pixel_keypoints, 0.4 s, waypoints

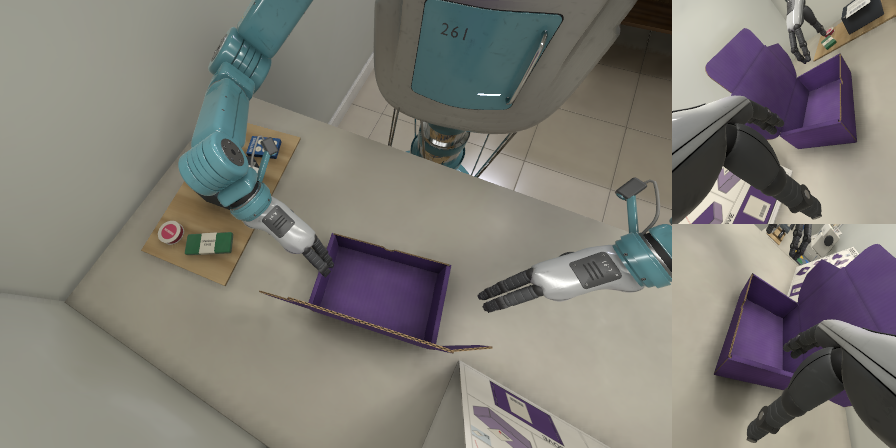R -58 42 563, 10 36 93, 74 60 -32, 96, tips 15 -11 123, 22 104 125, 5 105 126. L 287 100 472, -7 41 91, 95 -24 18, 96, tips 15 12 123, 21 -106 124, 4 -106 126. Base. Camera 657, -10 -37 -93

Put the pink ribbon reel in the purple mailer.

R398480552413488541435550542t500513502i499488501m500491500 L742560500711578500649609500t500500500i500500500m500500500
